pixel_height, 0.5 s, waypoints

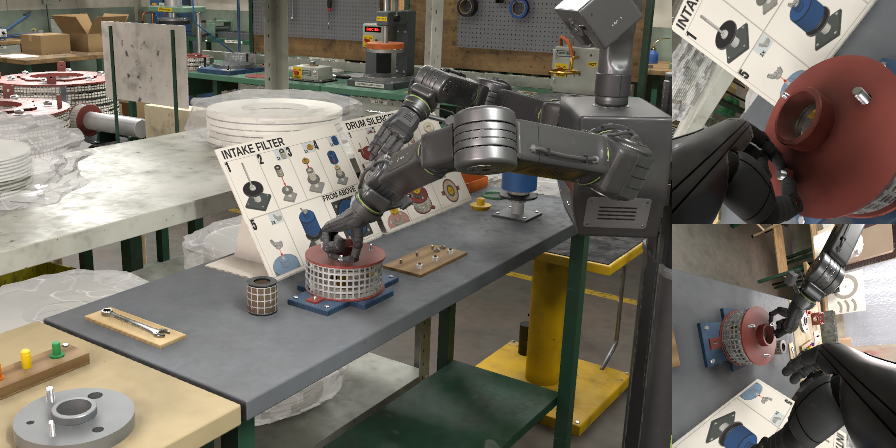R 108 383 1815, -52 84 15, -27 0 -96, 72, tips 13 -3 104, 18 82 105, 4 81 105, -11 82 102, -23 82 89. L 12 532 1557, -10 98 -16, 81 -2 -59, 2, tips 16 -29 90, 15 -50 91, 5 -36 56, -8 -34 51, -17 -33 46. Base. Camera 614, 0 28 96, 100 -1 0

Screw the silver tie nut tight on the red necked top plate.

R384159232500500500499t500499500i500500499m500501500r500499500l500500500 L340263083500394501503t499500499i500499499m500500504r500500503l500500503 B500500500
